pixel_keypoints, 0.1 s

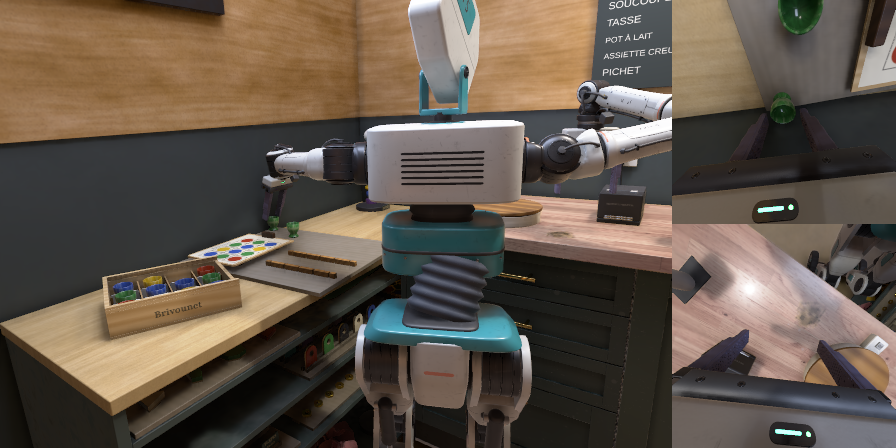R 694 -98 1230, 5 97 25, -97 -1 24, 128. L -252 -36 1736, -23 87 43, -59 23 -78, 60. Base. Camera 457, -5 -97 -25

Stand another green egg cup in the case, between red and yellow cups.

L441444500432486509439484491
